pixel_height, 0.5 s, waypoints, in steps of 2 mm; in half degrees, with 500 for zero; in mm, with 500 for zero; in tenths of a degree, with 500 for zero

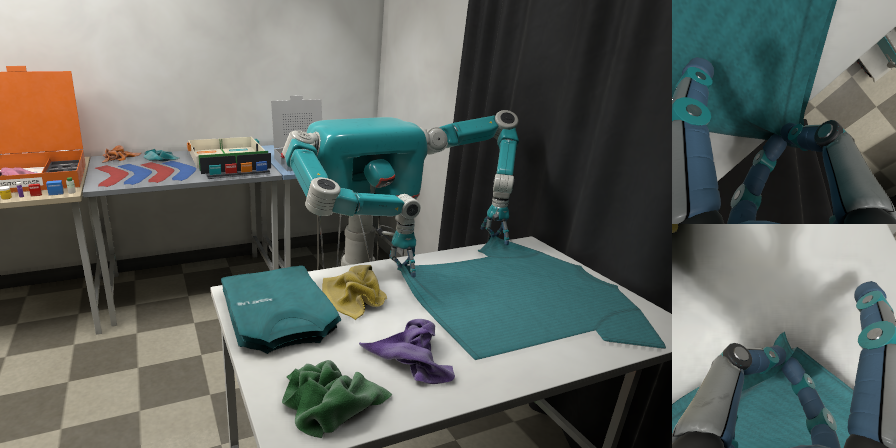R 250 777 1512, 1 100 0, 93 -1 37, 0, tips 0 -7 121, 75 0 122, 0 6 121, -75 0 122. L 651 779 1793, -1 100 0, -94 0 -35, 0, tips 0 6 121, 75 0 122, 0 -6 120, -76 0 122. Base. Camera 1615, 1 39 92, 100 -3 0

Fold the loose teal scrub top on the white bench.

R392259421500500500499t500519486i500500500m500472477r500500500 L485230421500499500500t500482487i500500500m500526478r501500501 B500500500
